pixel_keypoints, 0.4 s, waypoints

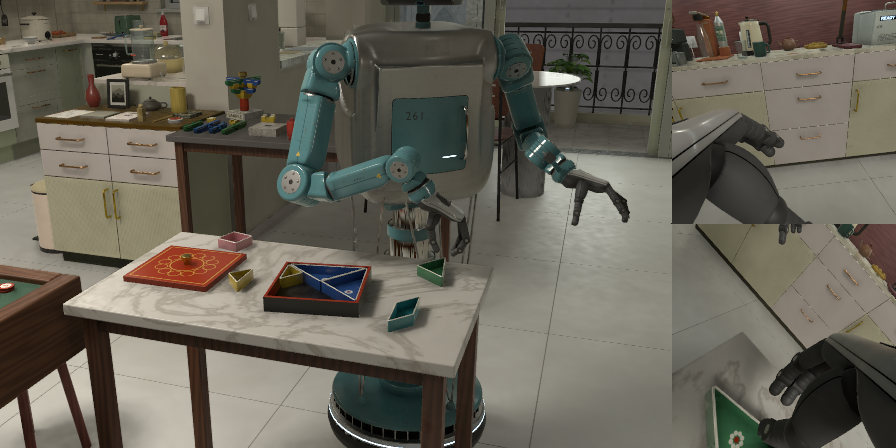R 252 56 1690, -2 95 32, 98 8 -18, 24, tips 15 27 124, 24 66 125, 6 66 125. L 637 -13 1772, 6 94 -33, -99 11 12, 96, tips 15 12 123, 21 -106 124, 4 -106 125. Base. Camera 668, -1 -95 -32

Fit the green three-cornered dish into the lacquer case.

R610481506600554505613556507t500506500i500492500m500492500
